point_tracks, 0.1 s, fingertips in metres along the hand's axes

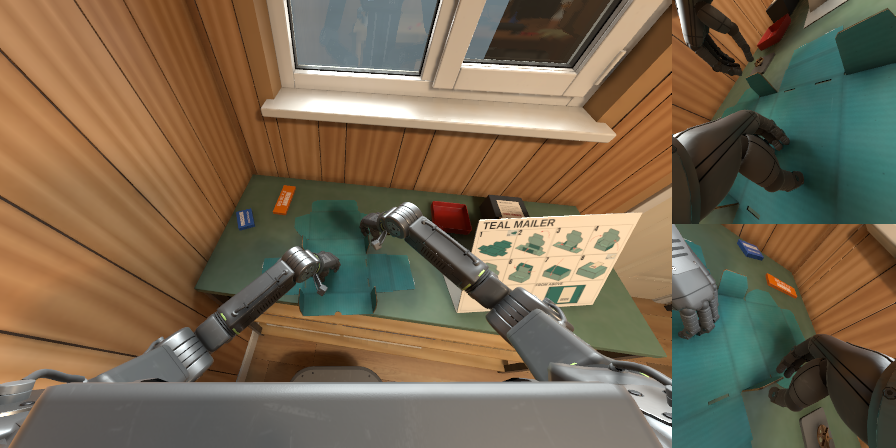R 109 40 747, 8 59 81, -59 -62 51, 21, tips 13 24 104, 18 56 105, 4 59 105, -10 59 102, -23 61 92. L -23 163 753, -4 62 78, -69 55 -47, 39, tips 13 -13 105, 18 -65 105, 3 -66 105, -10 -66 102, -23 -67 92. Base. Head 0 54. Camera 721, 0 -59 -81
0: (370.5, 212.2, 0.651)
1: (373.1, 239.7, 0.737)
2: (364.6, 231.4, 0.758)
3 thumb: (0.013, 0.024, 0.104)
4 index: (0.018, 0.056, 0.105)
5 middle: (0.004, 0.059, 0.105)
6 ring: (-0.010, 0.059, 0.102)
7 little: (-0.023, 0.061, 0.092)
10: (328.4, 254.1, 0.659)
11: (321.3, 279.2, 0.739)
12: (334.2, 267.3, 0.767)
13 thumb: (0.013, -0.013, 0.105)
14 index: (0.018, -0.065, 0.105)
15 middle: (0.003, -0.066, 0.105)
16 ring: (-0.010, -0.066, 0.102)
17 little: (-0.023, -0.067, 0.092)
base: (0.000, 0.000, 0.000)
head: (-0.002, 0.941)

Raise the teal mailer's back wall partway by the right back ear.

0: (370.3, 211.8, 0.649)
1: (374.3, 237.0, 0.741)
2: (362.8, 229.4, 0.759)
3 thumb: (0.013, 0.020, 0.105)
4 index: (0.018, 0.058, 0.105)
5 middle: (0.004, 0.058, 0.105)
10: (328.5, 255.9, 0.669)
11: (320.2, 281.6, 0.745)
12: (333.9, 269.2, 0.776)
14 index: (0.018, -0.072, 0.106)
15 middle: (0.003, -0.066, 0.106)
head: (0.000, 0.941)
